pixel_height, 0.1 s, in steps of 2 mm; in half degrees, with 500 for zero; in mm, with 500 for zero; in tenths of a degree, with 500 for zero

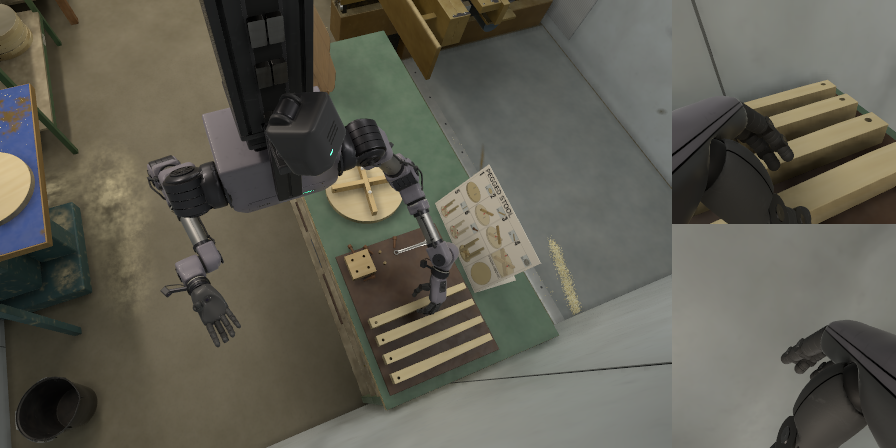R -265 1035 170, 35 -83 -44, 45 56 -69, 96, tips 15 -12 123, 26 105 124, 5 106 125, -16 106 122, -40 102 103. L 386 1450 321, -47 87 -17, -29 3 96, 44, tips 15 -17 124, 23 -76 125, 5 -77 125, -13 -77 122, -34 -77 110. Base. Camera 2409, 5 92 40, 100 -5 0

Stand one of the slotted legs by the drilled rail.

R209322687t500500500r500500500 L417301479500500500501t500500500i500500500m500501500r500500500l500500500 B500500500
